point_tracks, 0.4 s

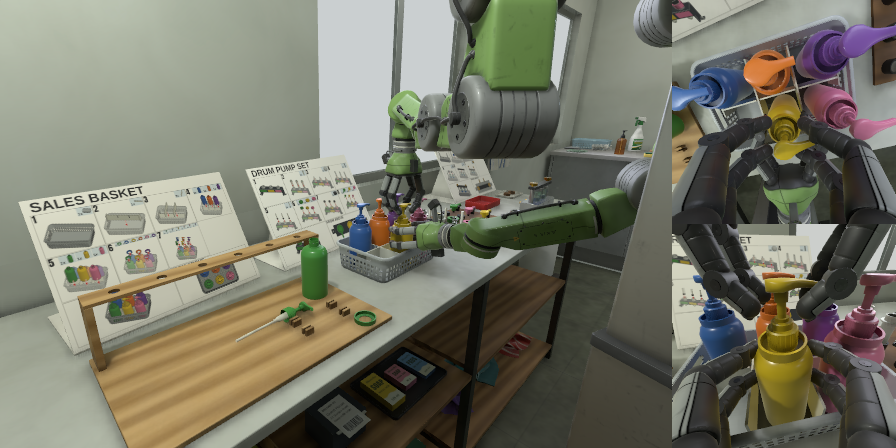R 182 27 1006, -55 -1 83, 82 -18 54, 46, tips 19 -31 146, 18 31 146, -18 34 146, -18 -35 146. L 177 -44 989, 0 95 31, 89 -14 43, 27, tips 18 22 146, 18 -21 146, -18 -20 146, -18 20 146. Base. Camera 1276, 0 -95 -31
0: (435.1, 234.5, 0.906)
1: (392.2, 235.2, 0.988)
2: (409.8, 230.6, 1.024)
3: (0.019, -0.031, 0.146)
4: (0.018, 0.031, 0.146)
5: (-0.018, 0.034, 0.146)
6: (-0.018, -0.035, 0.146)
10: (403.1, 162.1, 0.952)
11: (407.5, 205.6, 0.999)
12: (393.5, 207.6, 0.979)
13: (0.018, 0.022, 0.146)
14: (0.018, -0.021, 0.146)
15: (-0.018, -0.020, 0.146)
16: (-0.018, 0.020, 0.146)
base: (0.000, 0.000, 0.000)

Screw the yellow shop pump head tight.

0: (435.2, 234.7, 0.906)
1: (394.3, 234.8, 0.992)
2: (407.9, 231.2, 1.020)
3: (0.018, -0.011, 0.140)
4: (0.018, 0.001, 0.136)
5: (-0.018, -0.001, 0.134)
6: (-0.018, 0.000, 0.134)
10: (404.0, 149.0, 0.941)
11: (408.3, 193.5, 0.988)
12: (394.3, 195.4, 0.968)
13: (0.019, 0.021, 0.146)
15: (-0.018, -0.021, 0.147)
16: (-0.018, 0.021, 0.147)
